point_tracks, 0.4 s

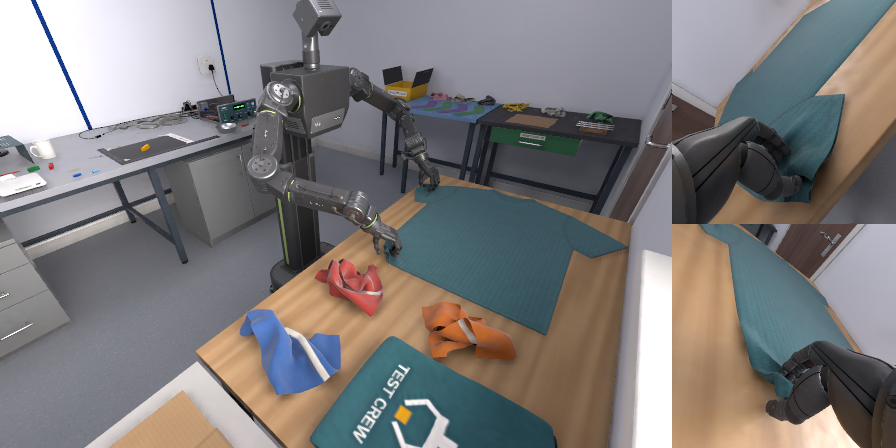R 157 85 1005, 3 84 54, 100 -7 6, 29, tips 12 18 105, 18 60 105, 3 60 105, -10 60 102, -23 62 92. L 388 -156 1368, 3 84 54, -64 -40 66, 28, tips 13 -18 104, 18 -59 105, 4 -60 105, -11 -60 102, -23 -62 92. Base. Camera 1412, -3 -84 -54
0: (386.7, 217.6, 0.940)
1: (376.9, 250.4, 1.003)
2: (392.0, 249.2, 1.006)
3: (0.012, 0.018, 0.105)
4: (0.018, 0.060, 0.105)
5: (0.003, 0.060, 0.105)
6: (-0.010, 0.060, 0.102)
7: (-0.023, 0.062, 0.092)
10: (428.7, 160.4, 1.303)
11: (420.5, 185.1, 1.383)
12: (429.8, 188.7, 1.352)
13: (0.013, -0.018, 0.104)
14: (0.018, -0.059, 0.105)
15: (0.004, -0.060, 0.105)
16: (-0.011, -0.060, 0.102)
17: (-0.023, -0.062, 0.092)
base: (0.000, 0.000, 0.000)

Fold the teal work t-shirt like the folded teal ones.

0: (388.0, 218.0, 0.941)
1: (378.2, 250.7, 1.004)
2: (393.0, 249.5, 1.007)
3: (0.012, 0.020, 0.104)
5: (0.003, 0.059, 0.106)
6: (-0.010, 0.059, 0.102)
7: (-0.023, 0.061, 0.092)
10: (429.2, 161.3, 1.302)
11: (421.0, 185.9, 1.382)
12: (430.0, 189.4, 1.351)
13: (0.013, -0.021, 0.105)
14: (0.018, -0.061, 0.106)
15: (0.004, -0.059, 0.106)
16: (-0.010, -0.059, 0.102)
17: (-0.024, -0.060, 0.092)
